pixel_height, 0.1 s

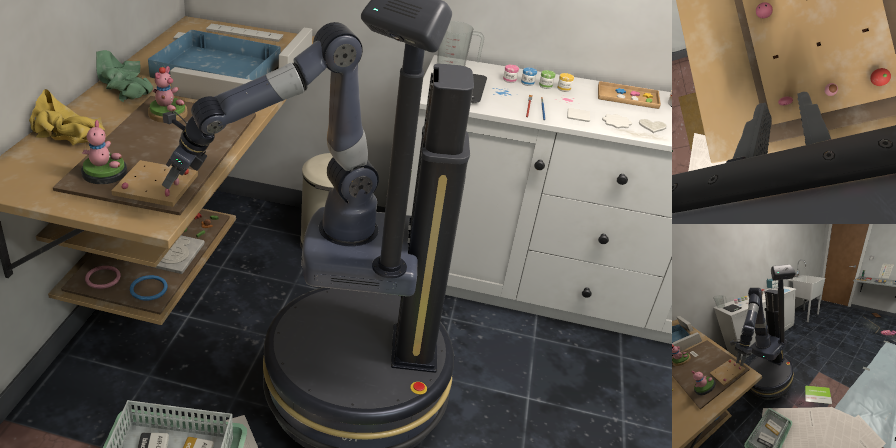R -357 1020 1617, -48 87 12, 23 -1 97, 31. Base. Camera 1095, 3 57 82, 100 -5 0

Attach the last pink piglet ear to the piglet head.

R170180069500501501500 B500500500
